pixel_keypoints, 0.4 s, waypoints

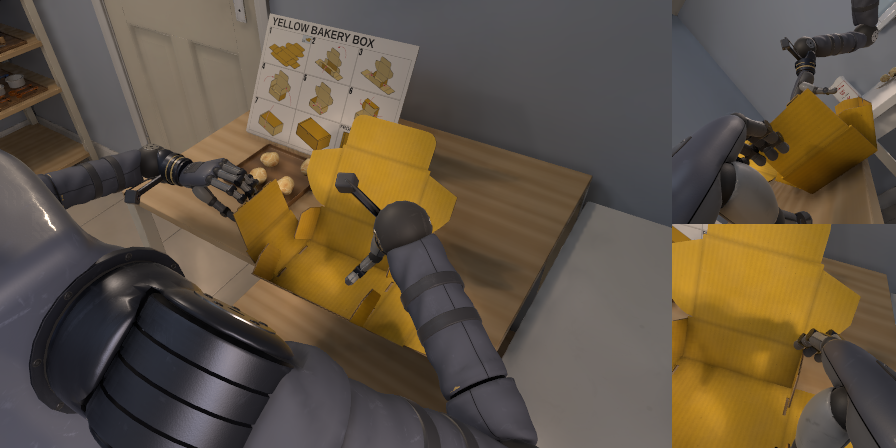R 67 54 872, -36 55 75, 60 -48 64, 96, tips 15 -32 111, 21 125 111, 4 125 112, -13 126 109, -30 121 88. L -191 -31 1026, 74 65 18, -51 36 78, 64, tips 15 -7 125, 21 -86 126, 4 -86 125, -12 -87 122, -28 -89 109. Base. Camera 1500, -5 -75 -66

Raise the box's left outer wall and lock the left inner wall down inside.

R572489500519574502558522500t500500500i500500500m500500500r500500500l500500500 L356415500396488502412462498t500500500i500500500m500501500r500500500l500500500 B500500500
